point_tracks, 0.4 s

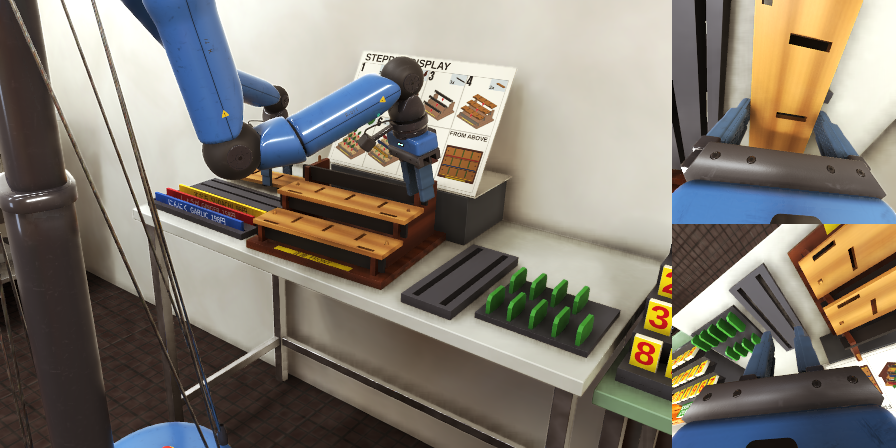R 160 -64 1244, 21 85 49, -51 -33 79, 30. L -168 -137 1878, 0 92 39, 52 -33 79, 87. Base. Camera 636, 0 -92 -39
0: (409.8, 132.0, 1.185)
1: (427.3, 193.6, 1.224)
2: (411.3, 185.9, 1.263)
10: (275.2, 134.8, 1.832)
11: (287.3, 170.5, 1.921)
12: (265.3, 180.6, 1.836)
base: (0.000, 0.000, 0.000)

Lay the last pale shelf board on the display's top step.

10: (272.4, 126.4, 1.821)
11: (283.7, 163.1, 1.905)
12: (263.4, 172.0, 1.829)
